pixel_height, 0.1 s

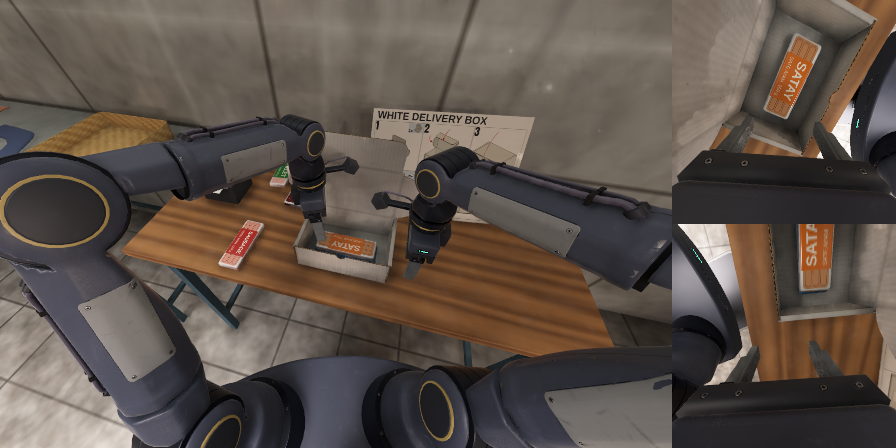R 160 449 282, 0 100 0, 25 0 97, 71. L -38 455 390, 11 99 -1, 7 -1 -100, 86. Base. Head -3 50. Camera 579, 0 77 64, 100 0 0

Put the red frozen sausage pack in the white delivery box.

R410257130 L299220121498470503500 B500500500 E499500
